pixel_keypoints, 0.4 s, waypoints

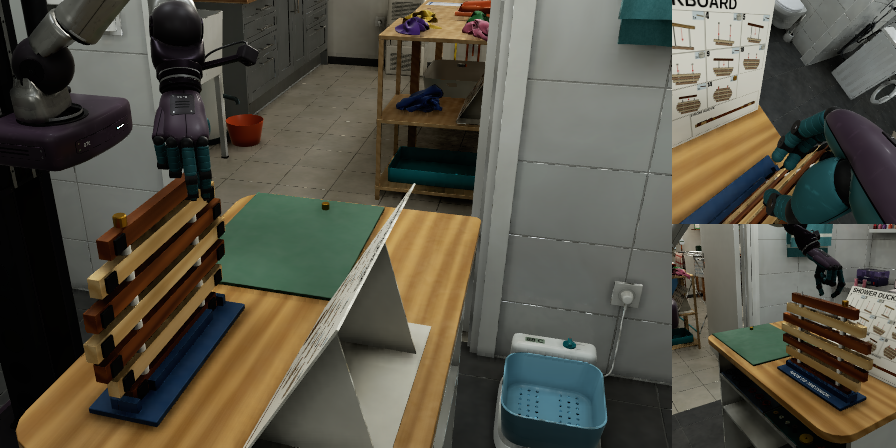R -200 -56 1019, 0 90 44, 18 43 -88, 27, tips 15 26 124, 24 68 125, 6 68 125, -10 40 67, -21 39 59. Base. Camera 689, 0 -90 -44

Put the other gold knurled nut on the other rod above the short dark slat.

R415339643413434634424449640t500500500i500500500m500501500r500500500l500500500 B500500500
